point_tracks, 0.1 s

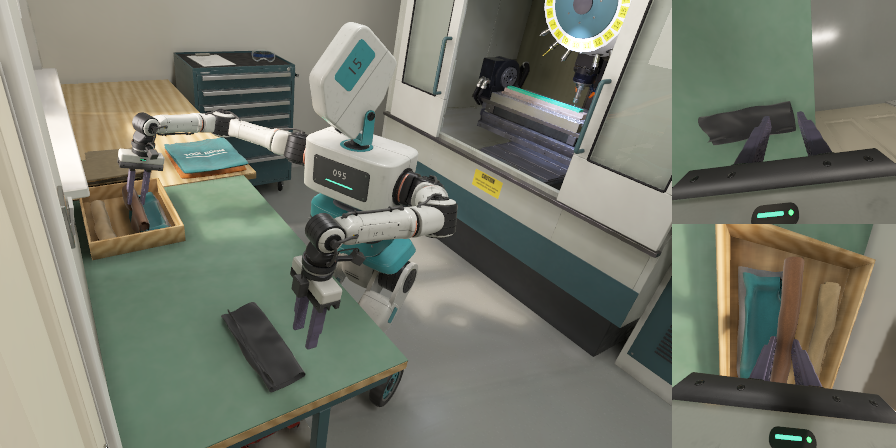R -657 -78 1497, -29 88 38, -82 -2 -58, 28. L -67 237 990, -18 85 49, 50 51 -70, 50. Base. Camera 837, 8 -85 -51
0: (139.5, 165.3, 1.451)
1: (142.8, 199.5, 1.511)
2: (127.1, 198.8, 1.483)
10: (312.7, 289.1, 0.931)
11: (311.7, 343.4, 0.965)
12: (297.0, 321.6, 1.014)
base: (0.000, 0.000, 0.000)

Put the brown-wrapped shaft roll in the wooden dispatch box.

0: (136.3, 167.1, 1.449)
1: (138.0, 201.2, 1.505)
2: (125.5, 200.7, 1.483)
10: (313.0, 289.1, 0.931)
11: (311.9, 343.3, 0.965)
12: (297.2, 321.6, 1.014)
